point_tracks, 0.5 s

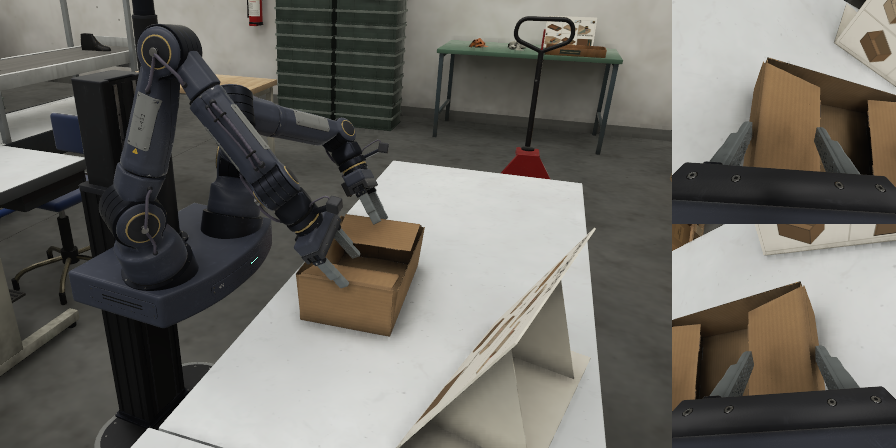R 23 86 1161, 60 69 39, -29 65 -70, 74. L 104 -17 1394, 45 89 -5, -28 9 -96, 75. Base. Camera 684, 1 -91 -41
0: (309.5, 224.5, 1.114)
1: (352.8, 249.7, 1.194)
2: (339.8, 282.6, 1.128)
10: (355.7, 172.0, 1.400)
11: (373.8, 217.6, 1.349)
12: (382.0, 214.6, 1.439)
base: (0.000, 0.000, 0.000)

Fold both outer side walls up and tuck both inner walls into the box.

0: (312.5, 225.0, 1.123)
1: (353.3, 254.3, 1.201)
2: (340.1, 284.6, 1.131)
10: (355.8, 174.7, 1.394)
11: (373.3, 222.4, 1.351)
12: (381.9, 216.3, 1.440)
